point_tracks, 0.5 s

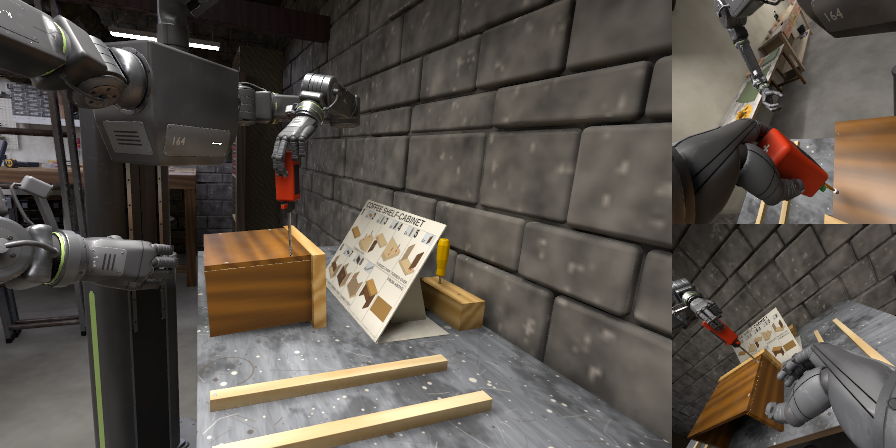R -277 40 556, -11 3 99, 98 17 11, 30, tips 12 18 104, 18 61 105, 3 61 106, -10 62 102, -23 63 92. L -100 -115 800, -4 98 22, 48 -18 86, 37, tips 14 -16 104, 20 -67 105, 5 -64 105, -9 -36 47, -18 -35 42. Base. Camera 406, 5 -98 -19
0: (110.8, 253.9, 0.437)
1: (132.4, 247.1, 0.553)
2: (166.8, 252.4, 0.558)
3: (0.012, 0.018, 0.104)
4: (0.018, 0.061, 0.105)
5: (0.003, 0.061, 0.106)
6: (-0.010, 0.062, 0.102)
7: (-0.023, 0.063, 0.092)
10: (289.2, 111.5, 0.773)
11: (296.1, 169.0, 0.824)
12: (280.8, 170.4, 0.775)
13: (0.014, -0.016, 0.104)
14: (0.020, -0.067, 0.105)
15: (0.005, -0.064, 0.105)
16: (-0.009, -0.036, 0.047)
17: (-0.018, -0.035, 0.042)
base: (0.000, 0.000, 0.000)

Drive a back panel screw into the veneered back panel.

0: (111.1, 254.0, 0.437)
1: (132.6, 247.2, 0.553)
2: (167.0, 252.5, 0.559)
4: (0.017, 0.061, 0.106)
10: (289.8, 114.9, 0.776)
11: (294.8, 172.2, 0.820)
12: (283.5, 173.3, 0.784)
13: (0.014, -0.049, 0.092)
14: (0.019, -0.050, 0.101)
15: (0.005, -0.048, 0.101)
17: (-0.018, -0.035, 0.043)
